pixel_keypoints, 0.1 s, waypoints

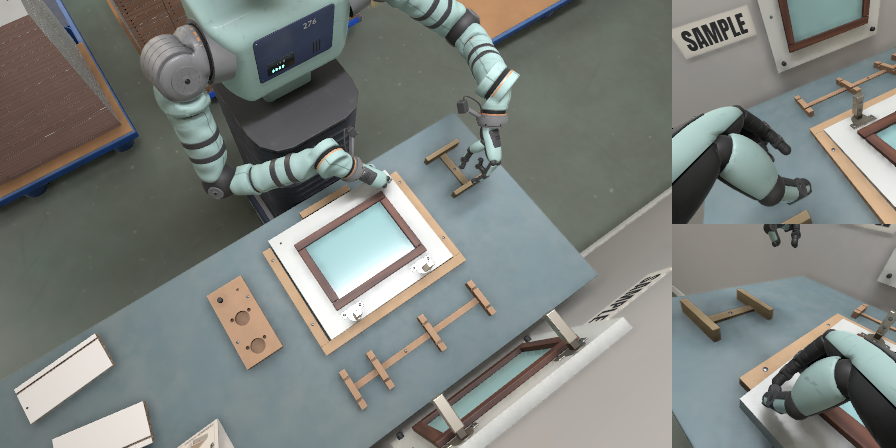R 122 -125 1090, 32 -12 94, 80 56 -20, 2, tips 13 29 105, 14 49 105, 6 38 53. L 313 -121 980, -42 55 72, -55 -79 28, 19, tips 12 -17 105, 13 -61 105, 6 -37 62. Base. Camera 1027, 0 -34 -94

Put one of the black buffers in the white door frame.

R535429503544426502549430504t501505498i500496499m500500501 L667368499627415498636430500t499500500i500500500m500500499 B500500500
